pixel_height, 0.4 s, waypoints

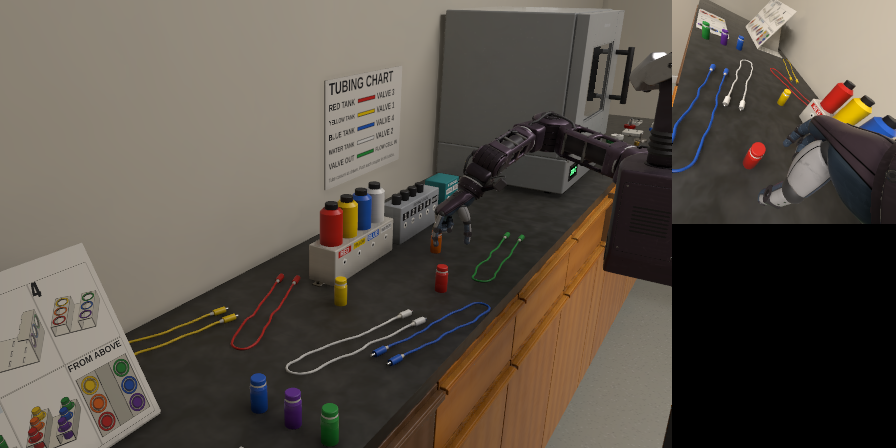R 266 545 1358, 4 98 -20, -98 0 -19, 41, tips 13 2 105, 13 75 105, 5 37 63, -8 34 56, -18 32 50. Base. Camera 653, 0 35 94, 100 -1 0

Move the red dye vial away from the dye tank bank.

R449249085500500500477t501520498i501480498m500500499r500500500l500501499 B500500500
